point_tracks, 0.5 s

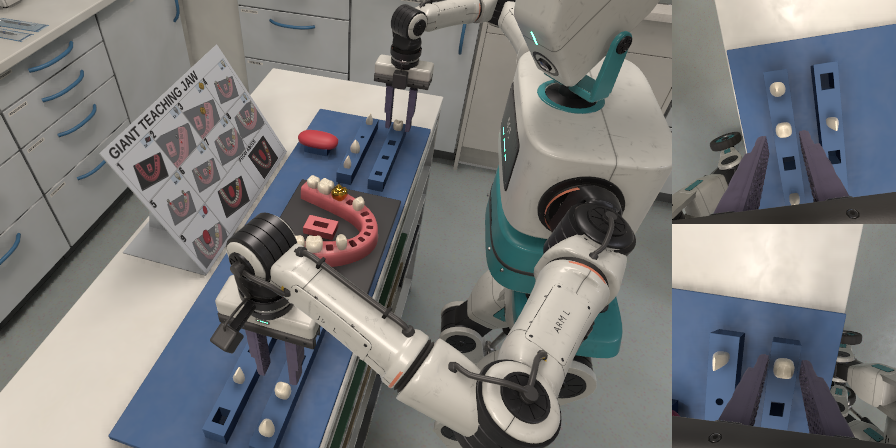R 156 -251 1305, 0 71 70, 95 23 -22, 39. L -82 210 755, 0 71 70, -95 -22 22, 38. Base. Camera 799, 0 -71 -70
0: (401.9, 79.4, 1.221)
1: (386.1, 120.6, 1.312)
2: (409.0, 124.9, 1.299)
10: (271.7, 319.7, 0.671)
11: (260.1, 362.2, 0.762)
12: (297.3, 373.6, 0.749)
base: (0.000, 0.000, 0.000)

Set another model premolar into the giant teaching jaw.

0: (401.9, 79.4, 1.221)
1: (393.6, 122.0, 1.307)
2: (401.4, 123.4, 1.303)
